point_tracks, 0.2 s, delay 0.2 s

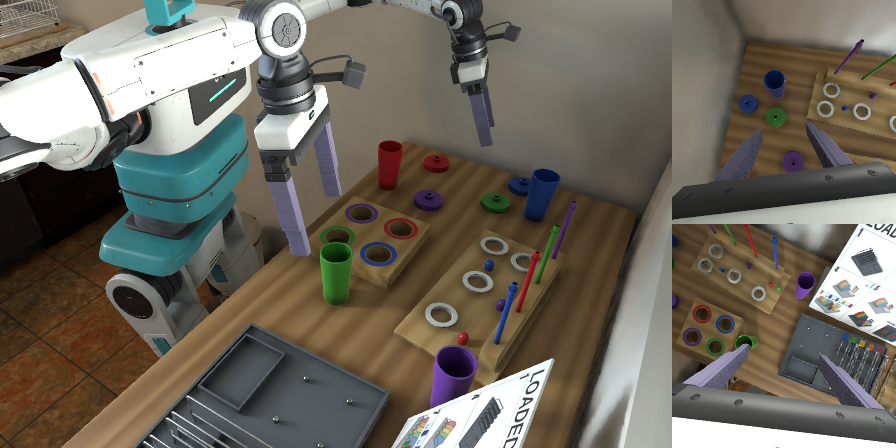R -26 -12 711, 17 80 57, -30 60 -75, 128. L 327 -202 1098, 33 81 49, -28 58 -77, 80. Base. Camera 1578, 1 -79 -62
0: (297.9, 137.6, 0.642)
1: (332.1, 185.8, 0.766)
2: (297.6, 247.8, 0.655)
10: (475.2, 77.3, 1.039)
11: (484.7, 140.2, 1.059)
12: (487.1, 120.0, 1.136)
base: (0.000, 0.000, 0.000)

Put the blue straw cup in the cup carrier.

0: (298.0, 137.8, 0.642)
1: (332.1, 185.9, 0.766)
2: (297.6, 248.0, 0.655)
10: (514.3, 100.8, 1.050)
11: (529.9, 161.1, 1.067)
12: (528.5, 138.9, 1.144)
